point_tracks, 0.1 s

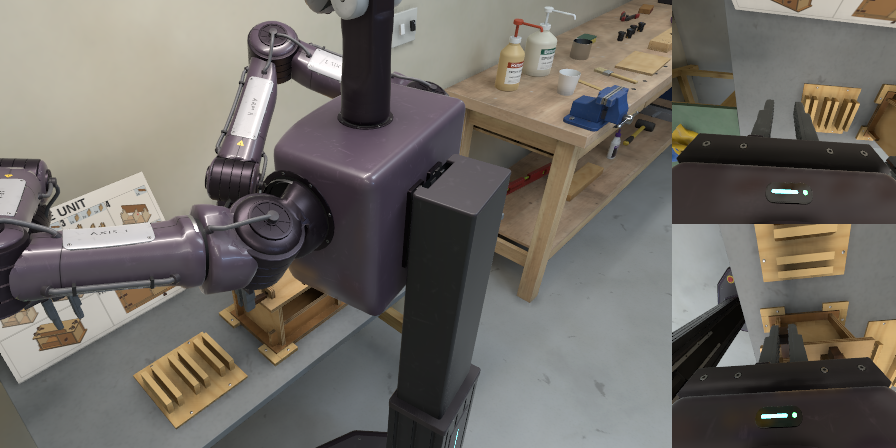R -177 154 1042, 2 80 60, -70 -42 58, 11. L -482 166 945, 1 80 60, 71 -43 55, 26. Base. Camera 901, -1 -80 -60
0: (237.6, 254.7, 0.970)
1: (250.1, 305.0, 1.033)
2: (240.8, 297.1, 1.051)
10: (43.6, 265.2, 0.873)
11: (79.4, 308.8, 0.958)
12: (53.9, 322.2, 0.932)
base: (0.000, 0.000, 0.000)

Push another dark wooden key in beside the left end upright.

0: (238.5, 253.8, 0.971)
1: (249.2, 302.6, 1.037)
2: (243.2, 297.5, 1.049)
10: (44.1, 265.0, 0.874)
11: (79.7, 308.7, 0.958)
12: (54.2, 322.1, 0.933)
